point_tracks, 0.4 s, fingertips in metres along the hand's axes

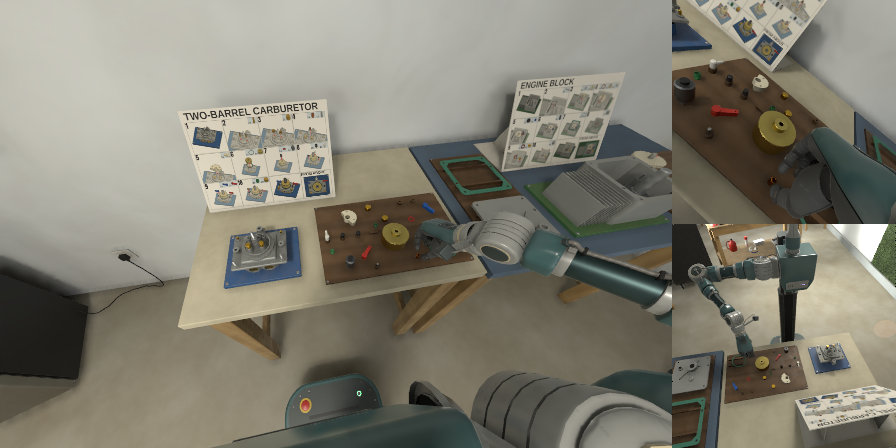R 230 73 603, -9 63 77, -35 -74 57, 7, tips 15 31 124, 15 63 126, 7 44 74, -9 40 66, -21 39 60. Base. Head -10 52. Camera 555, 0 -61 -79
0: (440.6, 221.9, 0.510)
1: (423.4, 254.3, 0.595)
2: (417.7, 246.2, 0.611)
3 thumb: (0.015, 0.031, 0.124)
4 index: (0.015, 0.063, 0.126)
5 middle: (0.007, 0.044, 0.074)
6 ring: (-0.009, 0.040, 0.066)
7 little: (-0.021, 0.039, 0.060)
base: (0.000, 0.000, 0.000)
head: (-0.175, 0.908)

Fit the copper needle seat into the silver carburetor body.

0: (437.2, 225.5, 0.521)
1: (420.7, 256.9, 0.606)
2: (415.2, 248.8, 0.621)
3 thumb: (0.015, 0.032, 0.124)
4 index: (0.015, 0.062, 0.126)
6 ring: (-0.009, 0.040, 0.065)
7 little: (-0.021, 0.039, 0.059)
